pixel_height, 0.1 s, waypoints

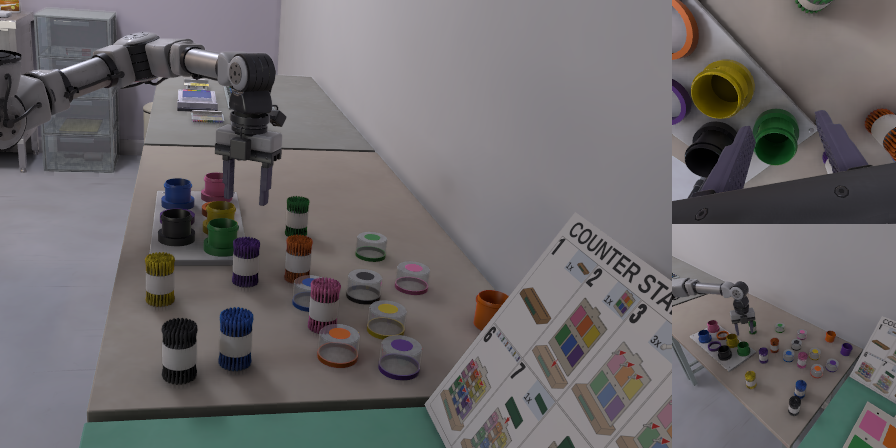R -129 436 1247, -1 100 -1, 95 0 -31, 59. Base. Camera 544, 3 36 93, 100 -8 0

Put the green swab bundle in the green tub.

R275184116501501499500 B500500500
